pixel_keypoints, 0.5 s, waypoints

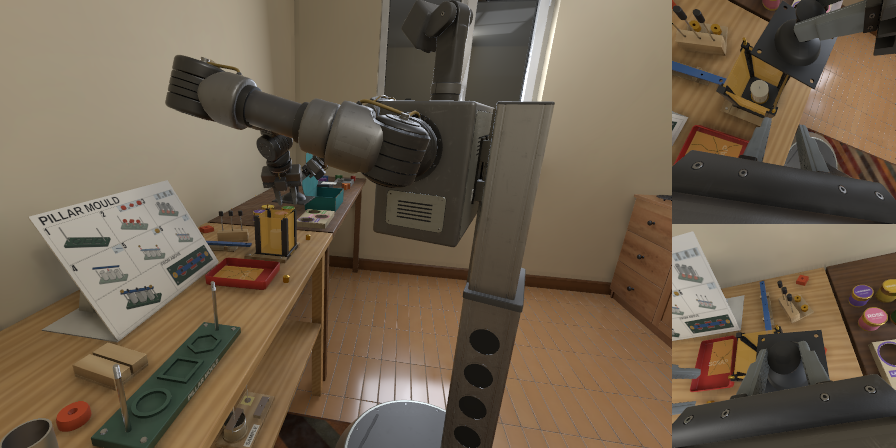R -149 -139 1206, -74 61 27, 10 -29 95, 41. L -151 -74 1065, 6 68 73, 100 -5 -3, 35. Base. Camera 1267, 2 -95 -30

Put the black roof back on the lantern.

R478411469451446480452444450 L446446474459498458440502445 B500500500
